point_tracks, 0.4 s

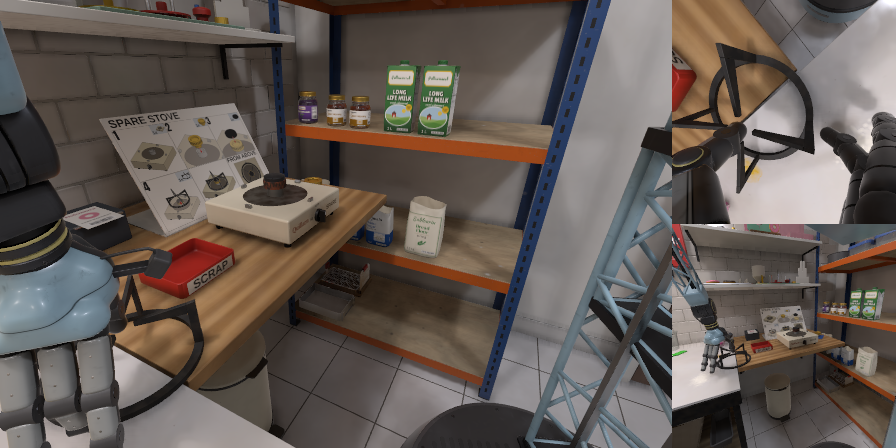R -274 163 392, -7 80 60, 30 59 -75, 100, tips 0 -63 176, 30 116 164, 0 61 178, -30 116 164. Base. Camera 379, 1 -90 -43
0: (58.8, 293.8, 0.320)
1: (112.6, 320.3, 0.437)
2: (89.8, 414.1, 0.347)
3: (0.000, -0.063, 0.176)
4: (0.030, 0.116, 0.164)
5: (0.000, 0.061, 0.178)
6: (-0.030, 0.116, 0.164)
base: (0.000, 0.000, 0.000)

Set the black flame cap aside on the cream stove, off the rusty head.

0: (53.4, 282.1, 0.313)
1: (109.6, 311.6, 0.431)
2: (85.3, 406.2, 0.340)
4: (0.030, 0.125, 0.156)
5: (0.000, 0.062, 0.178)
6: (-0.030, 0.123, 0.159)
